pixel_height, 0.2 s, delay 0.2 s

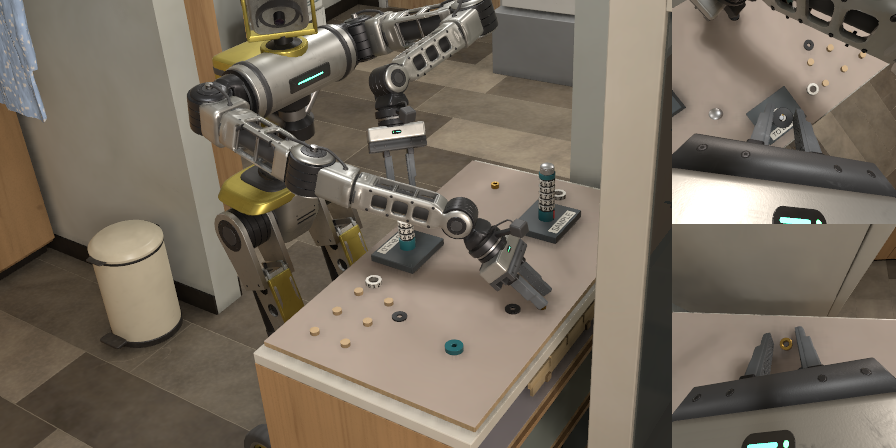R 266 1039 1385, 66 71 -25, -35 0 -94, 32. L 36 909 1597, 4 87 -50, -100 0 -9, 27. Base. Camera 1080, -5 52 85, 99 10 0

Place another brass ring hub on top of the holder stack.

R540298031 L402189162500500500473 B500500500
